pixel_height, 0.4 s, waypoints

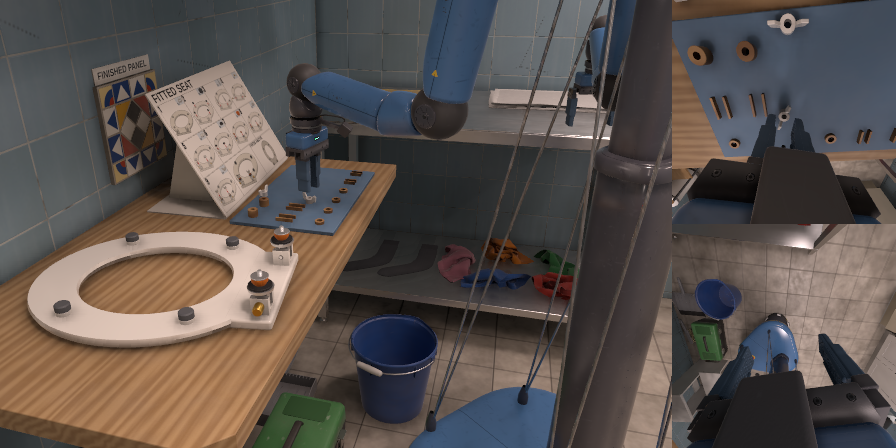R 657 397 1471, 0 100 0, 100 0 -1, 94. L -68 454 1189, 0 100 0, 52 0 85, 25. Base. Camera 509, -1 42 91, 100 2 0

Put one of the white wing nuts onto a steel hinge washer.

R589120112 L308196024500497500500 B500500500
